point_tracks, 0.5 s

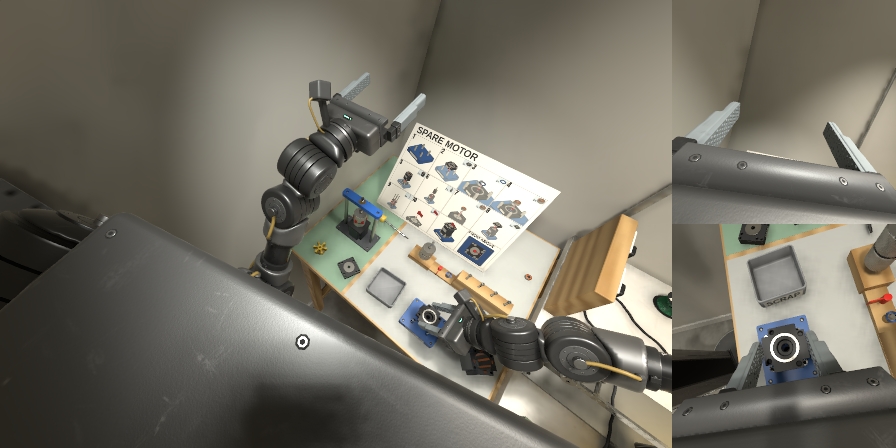R 247 240 648, -41 10 91, 69 -62 38, 56. L 96 -235 442, 68 -70 20, 71 56 -44, 110. Base. Camera 750, 0 -53 -85
0: (471.6, 328.1, 0.539)
1: (421.7, 326.5, 0.634)
2: (437.4, 304.3, 0.663)
10: (343.5, 133.3, 0.417)
11: (420.2, 103.3, 0.413)
12: (361.4, 79.6, 0.470)
base: (0.000, 0.000, 0.000)

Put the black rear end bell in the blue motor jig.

0: (470.1, 329.4, 0.546)
1: (421.9, 326.7, 0.641)
2: (435.0, 307.2, 0.667)
10: (343.7, 133.4, 0.417)
11: (420.5, 103.4, 0.413)
12: (361.6, 79.6, 0.470)
